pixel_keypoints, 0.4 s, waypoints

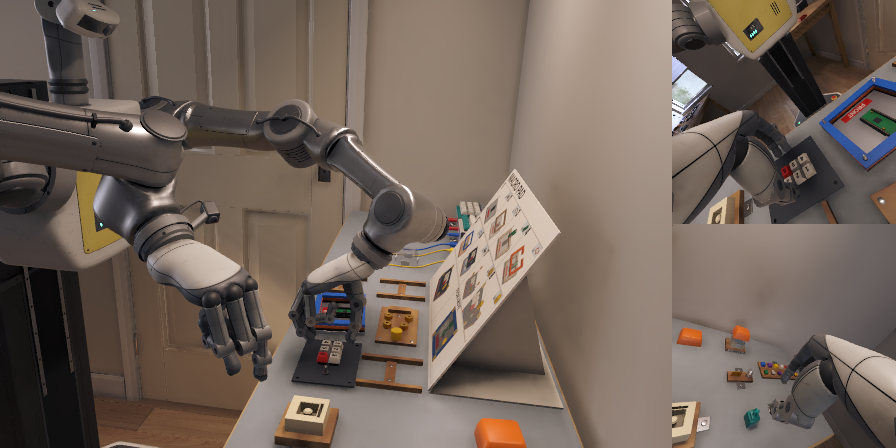R -96 149 579, 26 96 12, 67 -9 -74, 19, tips 15 26 134, 16 76 136, 7 47 80, -11 44 71. L -8 174 874, 0 97 25, 99 3 -13, 48, tips 13 -19 135, 26 -83 135, 7 -83 136, -11 -44 71. Base. Camera 481, 2 -95 -30

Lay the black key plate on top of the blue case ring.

R378545501401703498419708504t500499500i500500500m500500500r500500500 L495580503512685509474680508i500501500m500500500r500500500 B500500500
